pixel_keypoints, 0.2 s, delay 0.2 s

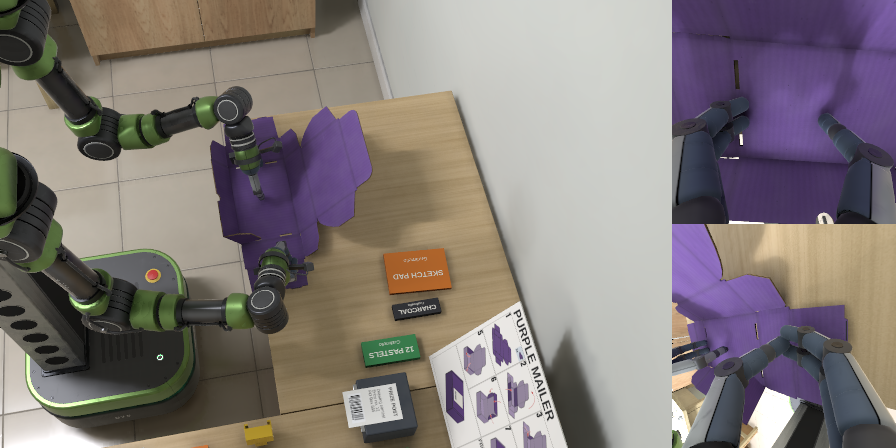R -111 84 1780, 18 -11 98, 16 98 8, 0, tips 0 -3 142, 12 5 146, -12 3 146. L -196 -113 1915, 11 43 89, 19 88 -45, 77, tips 0 48 146, 12 -46 147, -12 -47 147. Base. Camera 2434, 2 -48 -88

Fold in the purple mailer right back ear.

R480558518490532514493543516t500497501i500502501m500503501 L411399506423456508419414504t500493500i500500500m500512500 B500500500
